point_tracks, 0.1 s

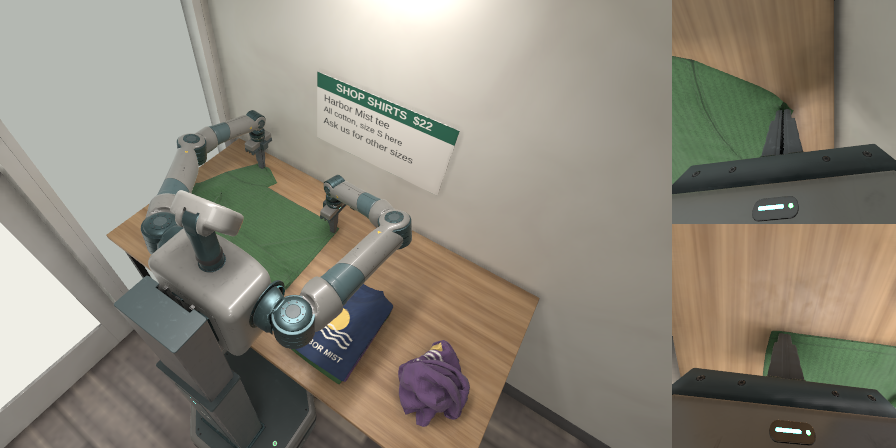R -12 22 1655, -4 62 78, -57 63 -53, 0. L -354 -281 1883, -3 62 78, 57 -63 53, 2. Base. Camera 1319, 4 -63 -78
0: (333.2, 209.8, 1.562)
1: (333.6, 226.8, 1.661)
2: (330.9, 229.8, 1.650)
10: (258.0, 144.7, 1.790)
11: (262.5, 163.0, 1.889)
12: (259.4, 165.5, 1.877)
base: (0.000, 0.000, 0.000)

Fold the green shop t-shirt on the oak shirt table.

0: (332.8, 208.2, 1.554)
1: (333.5, 225.1, 1.654)
2: (330.2, 228.7, 1.641)
10: (258.0, 145.3, 1.792)
11: (262.6, 163.5, 1.892)
12: (259.1, 166.3, 1.879)
